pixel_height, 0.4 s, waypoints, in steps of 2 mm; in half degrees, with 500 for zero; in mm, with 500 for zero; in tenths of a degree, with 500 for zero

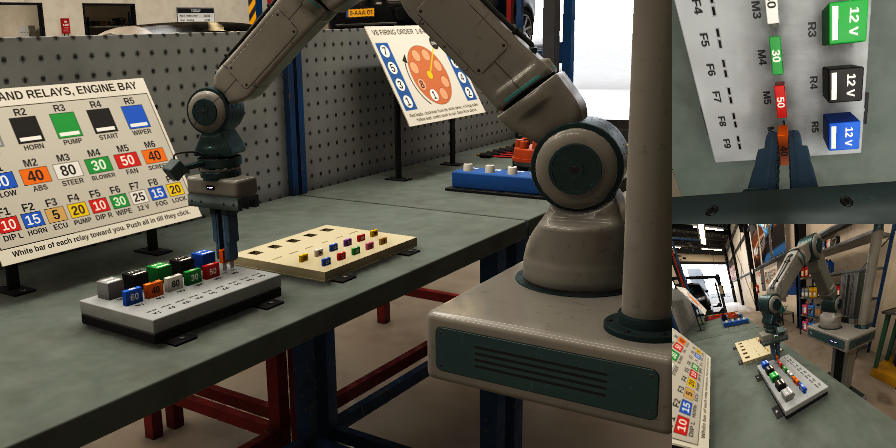R -185 323 1278, 1 100 0, -79 1 61, 8. Base. Camera 1247, -1 22 98, 100 4 0

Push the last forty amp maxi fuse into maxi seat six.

R226255458500500501497 B500500500
